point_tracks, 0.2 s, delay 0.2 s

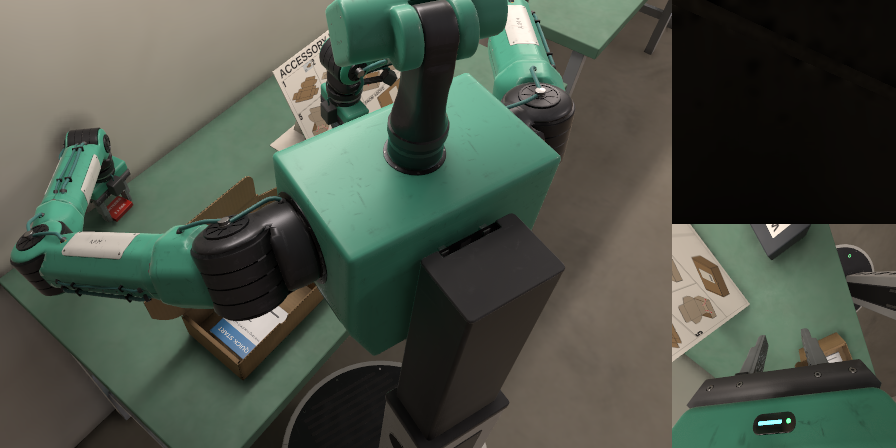R 16 -172 1269, 0 59 81, 49 70 -52, 50. L -523 -41 1471, 1 60 80, 48 -70 52, 59. Base. Camera 2017, 0 -60 -80
0: (343.4, 95.5, 1.173)
1: (334.7, 129.2, 1.288)
2: (351.5, 150.5, 1.251)
10: (100.0, 172.2, 1.375)
11: (126.8, 194.5, 1.491)
12: (104.8, 217.3, 1.450)
base: (0.000, 0.000, 0.000)

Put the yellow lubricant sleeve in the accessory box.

0: (343.4, 95.5, 1.173)
1: (334.7, 129.2, 1.287)
2: (351.5, 150.5, 1.251)
10: (84.1, 146.8, 1.291)
11: (112.1, 173.9, 1.405)
12: (91.7, 194.0, 1.370)
